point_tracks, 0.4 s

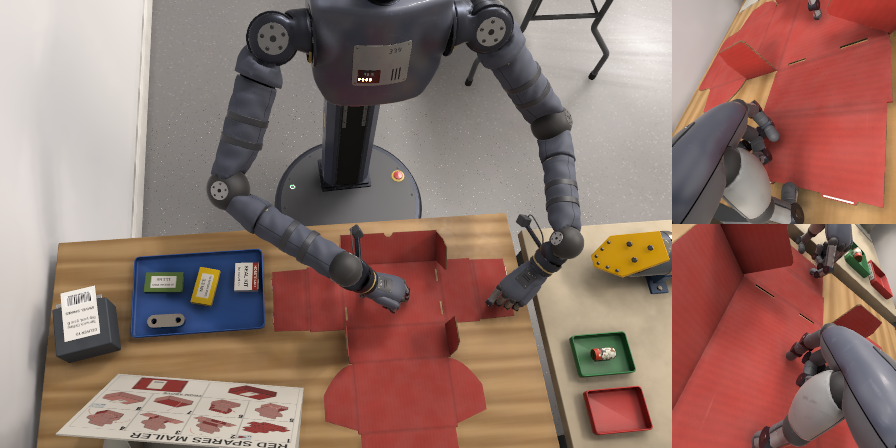R 120 174 1429, -2 43 90, 100 8 -1, 61, tips 15 -7 123, 13 94 125, 6 43 73, -10 40 65, -21 39 59. L 404 176 1456, -9 46 88, 77 -53 36, 31, tips 14 -15 107, 16 -78 107, 6 -44 74, -10 -41 66, -22 -40 60. Base. Camera 1383, 4 -41 -91
0: (390.3, 277.9, 1.320)
1: (368.2, 293.6, 1.429)
2: (401.7, 296.4, 1.428)
3: (0.015, -0.007, 0.123)
4: (0.013, 0.094, 0.125)
5: (0.006, 0.043, 0.073)
6: (-0.010, 0.040, 0.065)
7: (-0.021, 0.039, 0.059)
10: (517.3, 275.9, 1.350)
11: (506.3, 288.5, 1.465)
12: (492.4, 300.4, 1.447)
13: (0.014, -0.015, 0.107)
14: (0.016, -0.078, 0.107)
15: (0.006, -0.044, 0.074)
16: (-0.010, -0.041, 0.066)
17: (-0.022, -0.040, 0.060)
base: (0.000, 0.000, 0.000)

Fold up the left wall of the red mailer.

0: (388.4, 280.4, 1.339)
1: (369.2, 295.2, 1.448)
2: (396.1, 297.5, 1.448)
3: (0.015, -0.001, 0.125)
4: (0.015, 0.095, 0.126)
10: (517.0, 273.5, 1.324)
11: (505.0, 286.6, 1.439)
12: (491.7, 298.0, 1.422)
13: (0.019, -0.018, 0.106)
15: (0.006, -0.043, 0.074)
17: (-0.021, -0.040, 0.060)
